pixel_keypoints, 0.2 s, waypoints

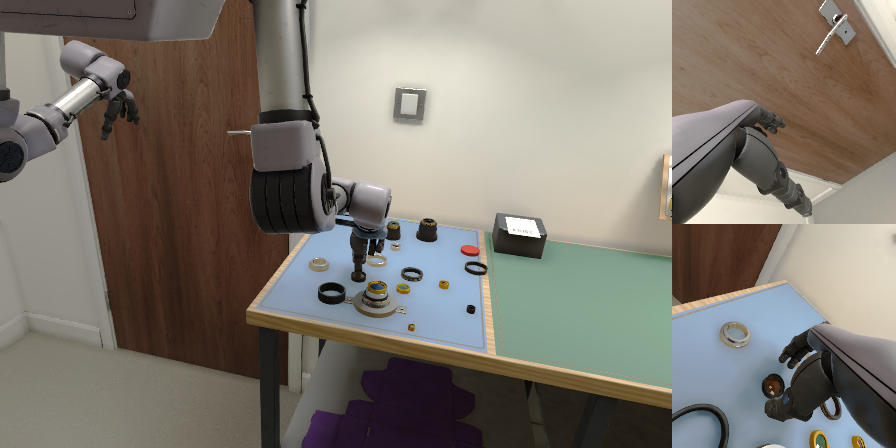R 52 95 1061, -5 92 40, 8 -40 91, 56, tips 15 11 124, 24 81 125, 5 82 125, -11 40 66, -27 38 59. L -557 -250 1187, -29 75 59, -24 54 -81, 96, tips 15 12 123, 26 -105 124, 5 -106 125, -16 -106 122, -40 -102 103. Base. Camera 544, 5 -91 -40

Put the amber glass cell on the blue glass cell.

R524496504521578508522557501t500504500i500495500m500495500r500500500l500500499 L285289500 B500499500
